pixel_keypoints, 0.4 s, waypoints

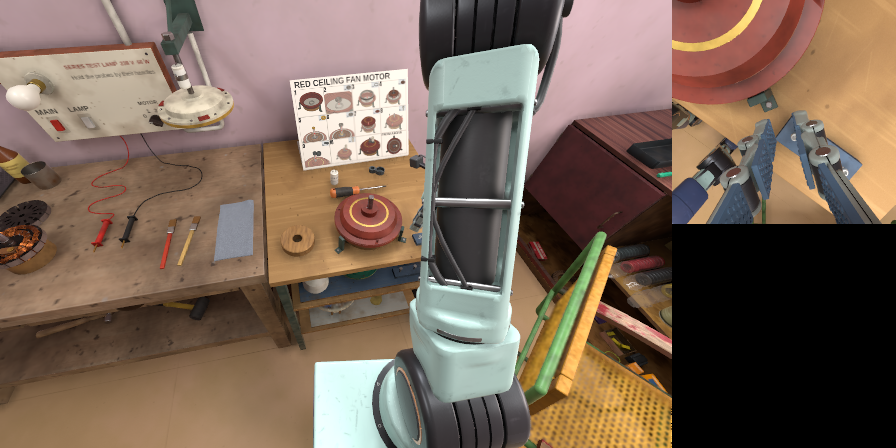R 230 -7 756, -13 57 81, 45 -69 56, 20. Base. Camera 669, 0 -62 -78

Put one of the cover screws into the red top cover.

R595463535581513525585499525 B500500500
